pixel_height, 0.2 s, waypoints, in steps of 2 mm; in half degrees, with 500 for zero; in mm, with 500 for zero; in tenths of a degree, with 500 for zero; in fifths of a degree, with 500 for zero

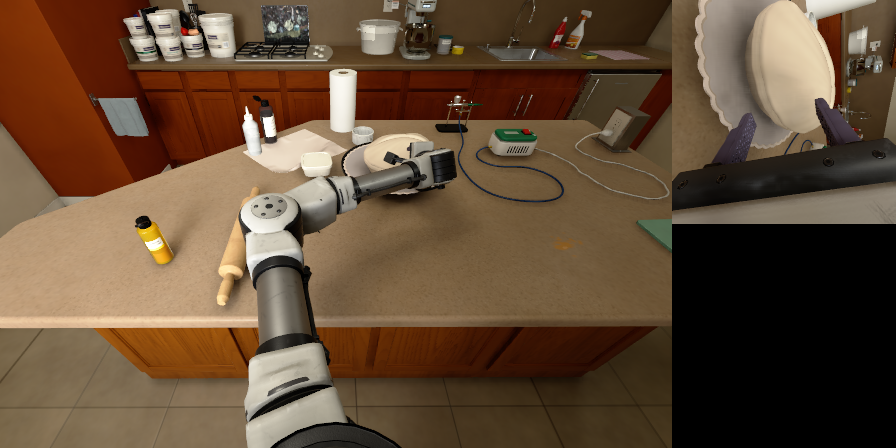R 209 421 718, 0 48 87, -2 -87 48, 73. Base. Head 0 42. Camera 1476, 0 67 74, 100 0 0

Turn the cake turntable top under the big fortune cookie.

R413167524486500500465 B500500500
